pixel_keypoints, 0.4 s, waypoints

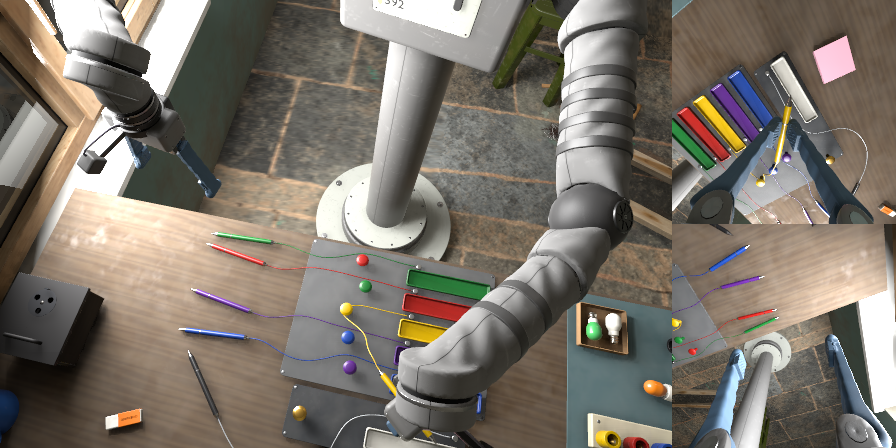R -268 -86 753, 0 41 91, -92 -37 16, 124. L 121 293 688, 6 49 87, -81 53 -25, 8. Camera 876, 0 -41 -91

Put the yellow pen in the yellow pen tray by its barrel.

R315359500378445500306401500 L650703651619717639622701638
